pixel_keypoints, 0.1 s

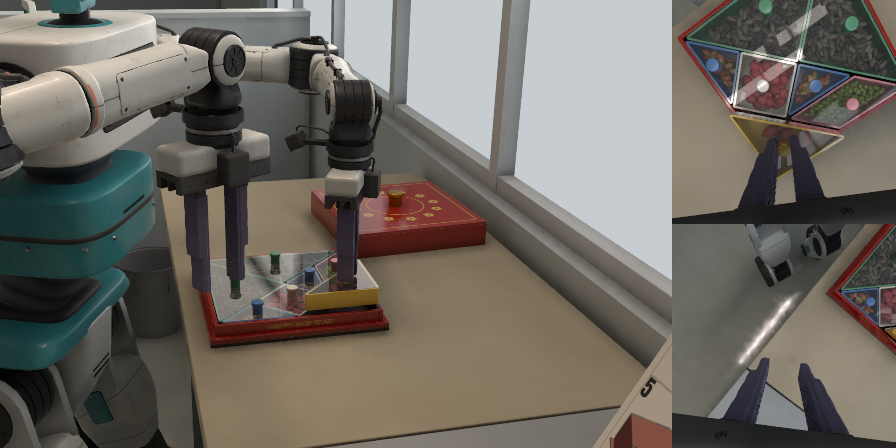R -141 60 1017, -2 94 34, 71 -23 67, 40. L 17 70 1287, -2 94 35, 20 -34 92, 17. Base. Camera 593, 2 -94 -35

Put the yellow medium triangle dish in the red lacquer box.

R379431500 L512459501511567495509574507
